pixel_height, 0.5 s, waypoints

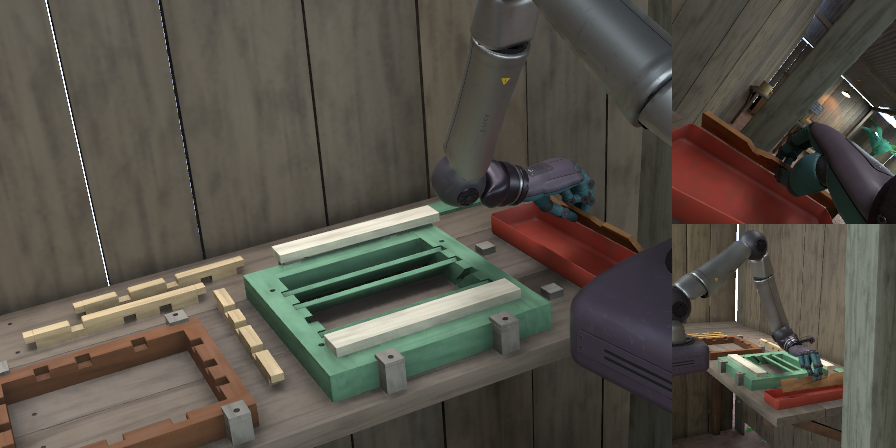R 310 601 1346, 51 83 22, 76 -56 34, 3, tips 14 39 123, 23 57 125, 5 57 125, -10 43 56, -22 42 51. Base. Camera 680, -4 40 92, 99 10 0

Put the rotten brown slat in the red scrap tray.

R574234040500500500497t501517493i498489496m500489494r500500500l501499500 B500500500
